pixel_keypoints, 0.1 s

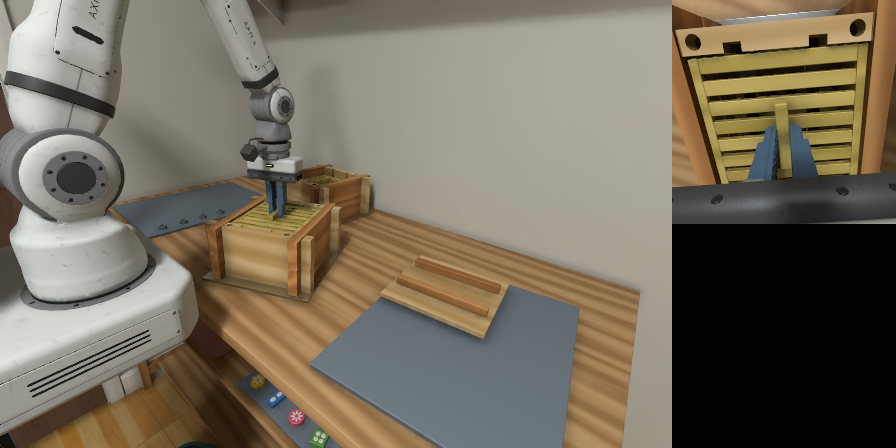R -132 -32 761, -2 92 39, -95 -14 27, 11. Base. Camera 413, 2 -92 -39

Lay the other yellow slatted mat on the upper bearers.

R438412510445490511438488507 B500500500
